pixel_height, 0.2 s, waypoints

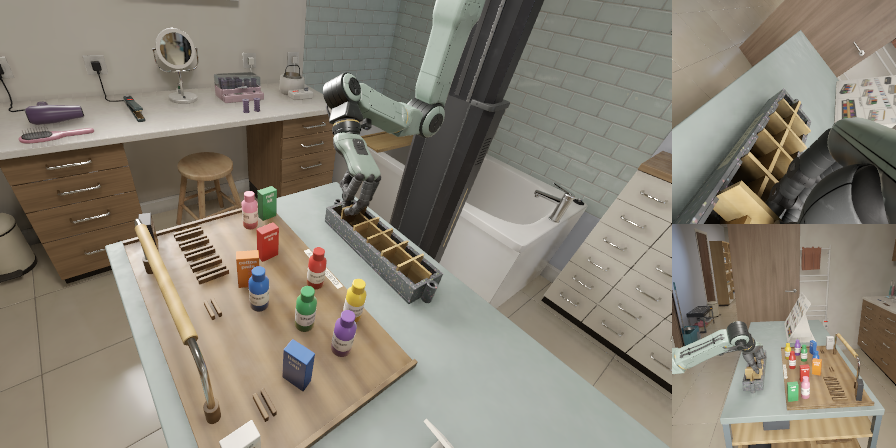R 89 449 661, -17 97 -18, 57 -5 -82, 0, tips 20 46 149, 31 65 150, 9 66 150, -14 52 68. Base. Camera 527, 7 61 79, 99 -12 0

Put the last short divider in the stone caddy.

R349206076t502514496i498492497m499494497r500500500 B500500500
